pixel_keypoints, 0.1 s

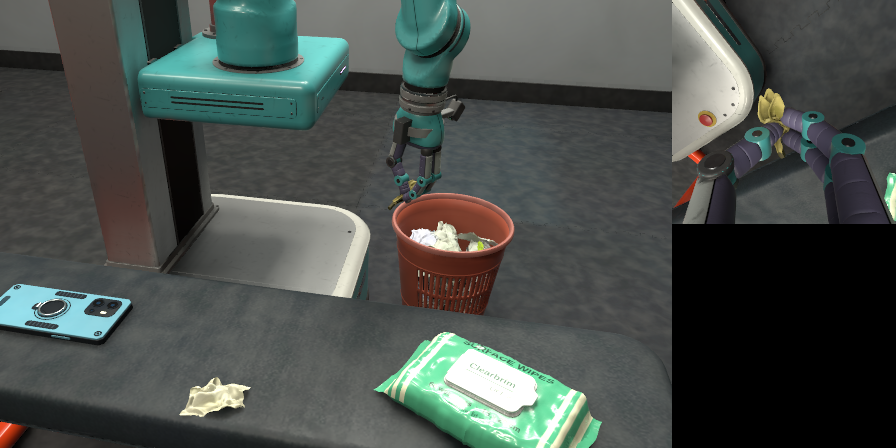R 105 -49 848, -5 83 56, 71 43 -57, 0, tips 0 -8 123, 10 4 123, -10 5 125. Camera 876, 0 -86 -51

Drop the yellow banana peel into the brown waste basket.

R597323558580430556590438556t500528482i500480488m500476486
